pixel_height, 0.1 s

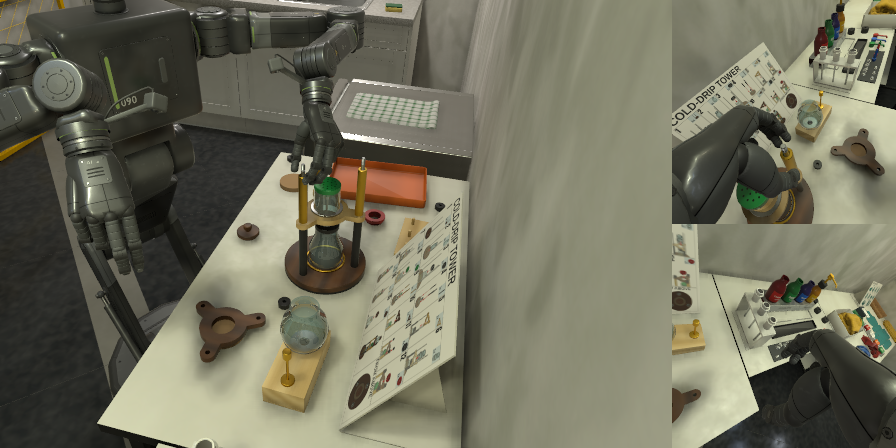R -279 461 533, 0 100 0, 45 0 -89, 69, tips 16 5 124, 21 90 125, 4 89 125, -10 40 66, -21 39 60. L -46 509 829, -35 90 -24, -58 -1 81, 38, tips 14 -21 124, 23 -74 125, 6 -74 125, -10 -40 66, -21 -39 60. Base. Camera 803, 3 61 79, 100 -4 0

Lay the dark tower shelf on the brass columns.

R127245342500500500499t500500500m500499501r500500500l500500500 L296163316503502496501t500501500i500500500m500500500r500500500l499500500 B500500500
